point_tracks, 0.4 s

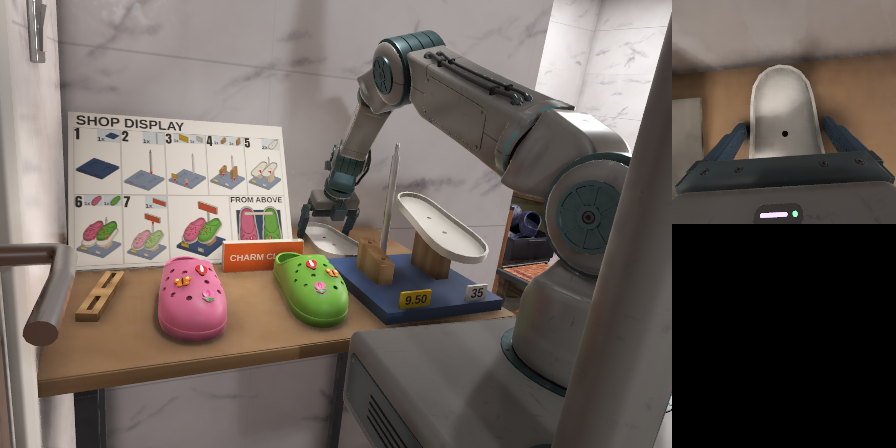R -31 23 1180, -27 75 61, 90 -2 43, 110. Camera 1159, 11 -96 -27
0: (335.6, 194.1, 1.108)
1: (297.9, 232.8, 1.153)
2: (346.0, 231.4, 1.208)

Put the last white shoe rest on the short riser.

0: (335.4, 193.7, 1.108)
1: (302.5, 232.3, 1.158)
2: (341.4, 231.2, 1.203)
